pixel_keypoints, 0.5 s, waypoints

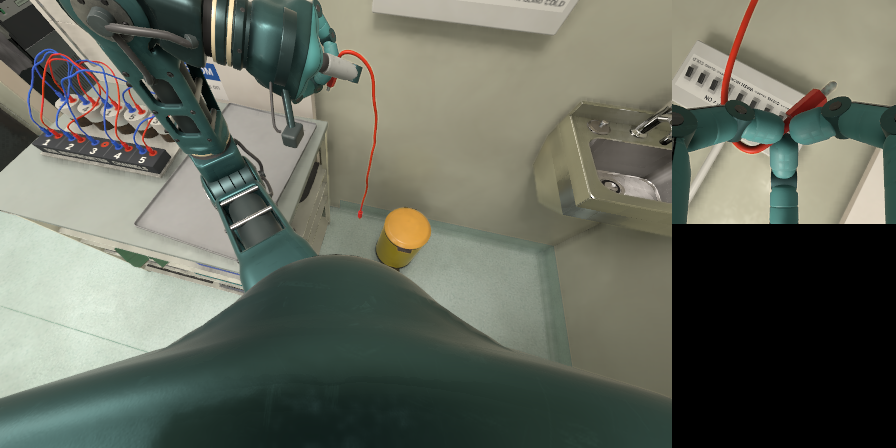R 2 -227 359, 54 -32 78, -79 -51 34, 5, tips 0 -9 137, 12 7 134, -9 5 137. Base. Head 0 63. Camera 1563, 0 -45 -89

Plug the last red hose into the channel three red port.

R428181392504227415493219410t500505497i500499500m507496496 B500500500 E501500
